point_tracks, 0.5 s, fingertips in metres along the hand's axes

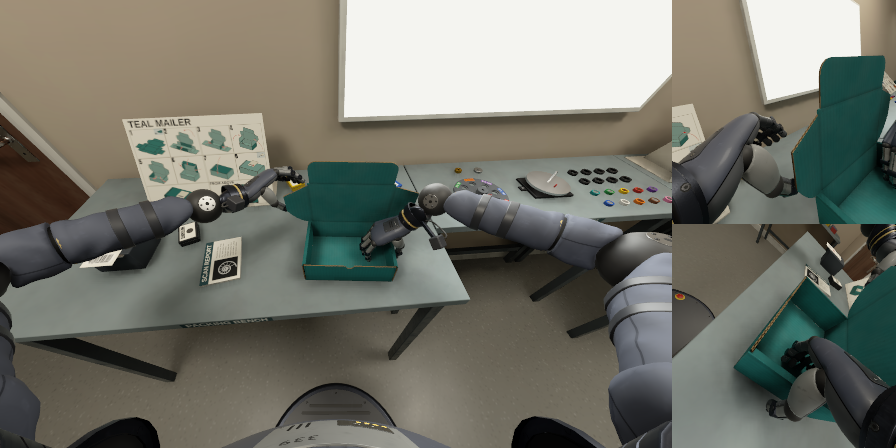R 133 92 646, 7 66 75, -100 6 3, 62, tips 15 8 124, 21 85 125, 4 85 125, -12 86 121, -27 88 109. L -113 -82 617, 68 28 68, -27 95 -12, 67, tips 12 -6 124, 21 -88 125, 4 -88 125, -13 -88 122, -27 -89 109. Base. Head 0 48. Camera 1410, 0 -67 -74
0: (385.5, 227.8, 0.557)
1: (395.6, 253.9, 0.645)
2: (366.9, 255.5, 0.647)
3 thumb: (0.015, 0.008, 0.124)
4 index: (0.021, 0.085, 0.125)
5 middle: (0.004, 0.085, 0.125)
6 ring: (-0.012, 0.086, 0.121)
7 little: (-0.027, 0.088, 0.109)
10: (253.6, 174.6, 0.536)
11: (289.4, 208.1, 0.611)
12: (298.6, 178.5, 0.622)
13 thumb: (0.012, -0.006, 0.124)
14 index: (0.021, -0.088, 0.125)
15 middle: (0.004, -0.088, 0.125)
16 ring: (-0.013, -0.088, 0.122)
17 little: (-0.027, -0.089, 0.109)
base: (0.000, 0.000, 0.000)
head: (-0.002, 0.836)

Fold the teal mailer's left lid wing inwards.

0: (385.1, 231.8, 0.566)
1: (396.5, 256.9, 0.653)
2: (368.6, 259.1, 0.657)
4 index: (0.021, 0.083, 0.126)
5 middle: (0.004, 0.086, 0.125)
10: (262.4, 178.5, 0.539)
11: (298.1, 212.7, 0.595)
12: (305.1, 192.7, 0.619)
13 thumb: (0.016, -0.010, 0.125)
14 index: (0.021, -0.083, 0.125)
15 middle: (0.004, -0.082, 0.125)
16 ring: (-0.013, -0.083, 0.122)
17 little: (-0.027, -0.085, 0.109)
